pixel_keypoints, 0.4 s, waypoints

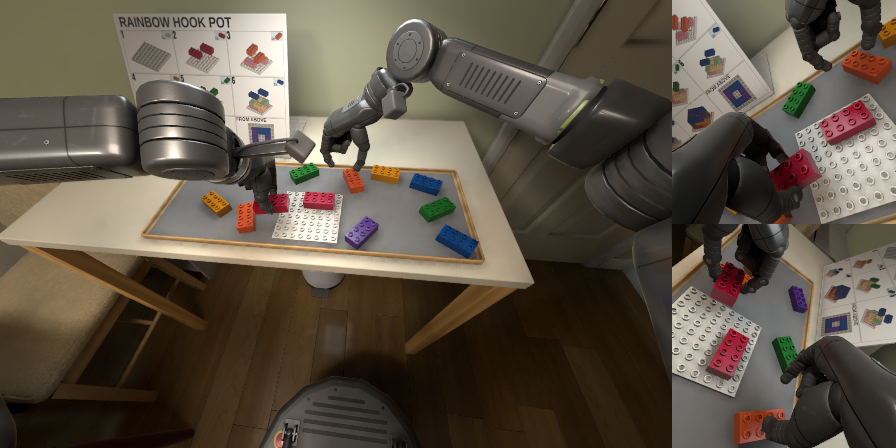R 17 -128 489, 3 61 79, -97 -18 17, 25, tips 15 19 124, 15 75 126, 7 43 74, -10 41 66, -21 39 59. L -121 -45 432, 2 61 79, 1 79 -61, 14, tips 15 -26 124, 15 -67 125, 7 -44 65, -10 -40 58, -21 -40 53. Base. Head 6 39. Camera 1201, -3 -61 -79

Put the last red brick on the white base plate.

R517328543525406549504412521t500500500i500500500m500501499r500500500l500500500 L445407502457492512460479492t501483495i503517495m500499497r500499499l500499499 B500500500 E500500
